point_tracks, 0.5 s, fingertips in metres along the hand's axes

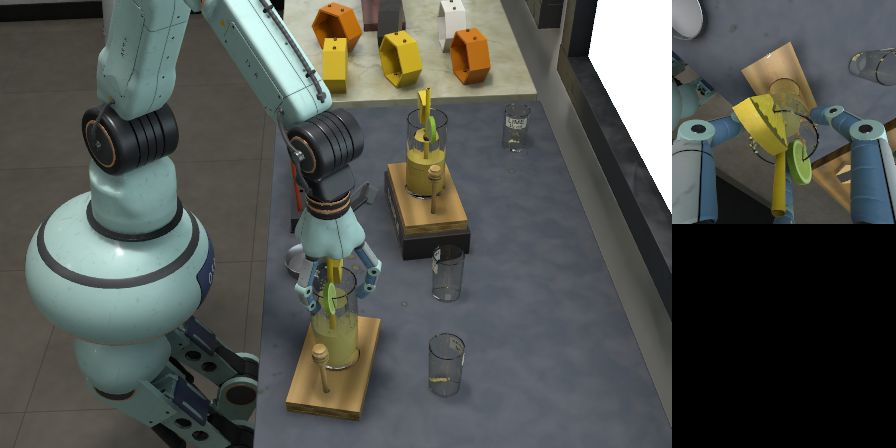R -5 91 1208, 3 77 64, 37 59 -72, 64, tips 0 -40 146, 35 20 146, -35 20 146. Base. Camera 997, -4 -77 -63
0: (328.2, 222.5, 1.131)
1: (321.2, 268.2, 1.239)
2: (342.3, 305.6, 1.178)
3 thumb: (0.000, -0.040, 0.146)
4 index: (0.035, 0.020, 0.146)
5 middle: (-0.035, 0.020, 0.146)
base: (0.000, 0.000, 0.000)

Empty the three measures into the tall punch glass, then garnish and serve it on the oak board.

0: (328.2, 222.4, 1.131)
1: (322.9, 271.2, 1.233)
2: (340.3, 301.9, 1.183)
3 thumb: (0.000, -0.029, 0.143)
4 index: (0.020, 0.011, 0.142)
5 middle: (-0.020, 0.012, 0.142)
